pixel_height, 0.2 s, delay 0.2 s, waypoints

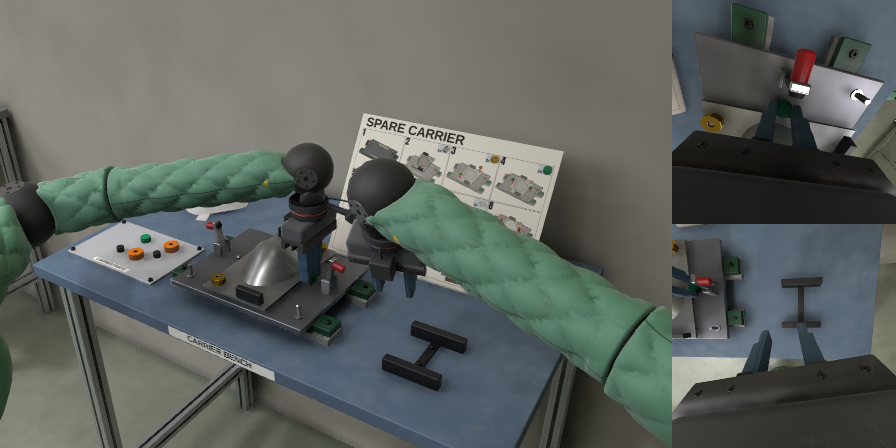R 83 552 821, 14 92 37, 94 0 -35, 37. L -53 658 1024, -1 100 0, -53 0 -85, 21. Base. Camera 726, 0 48 88, 100 1 0

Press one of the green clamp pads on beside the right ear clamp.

R395284175 L310275060501500500492 B500500500
